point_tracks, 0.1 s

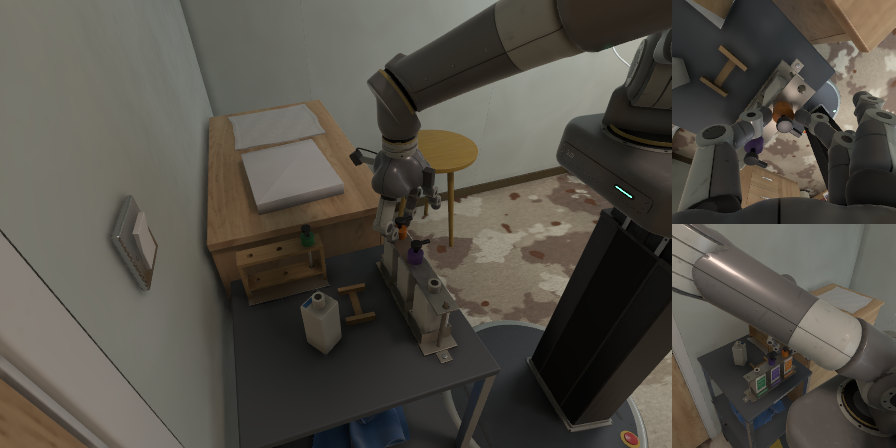R 129 3 729, 12 74 66, 60 -58 55, 29, tips 0 -28 176, 30 98 176, 0 25 178, -30 102 174. Base. Camera 1461, -7 -78 -62
0: (398.7, 175.4, 0.650)
1: (392.3, 231.5, 0.716)
2: (404.6, 217.4, 0.743)
3: (0.000, -0.028, 0.176)
4: (0.030, 0.098, 0.176)
5: (0.000, 0.025, 0.178)
6: (-0.030, 0.102, 0.174)
base: (0.000, 0.000, 0.000)

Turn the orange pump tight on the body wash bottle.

0: (398.8, 175.5, 0.650)
1: (391.3, 232.8, 0.713)
2: (405.7, 216.3, 0.745)
3: (0.000, -0.032, 0.176)
4: (0.030, 0.113, 0.167)
5: (0.000, 0.029, 0.178)
6: (-0.030, 0.115, 0.165)
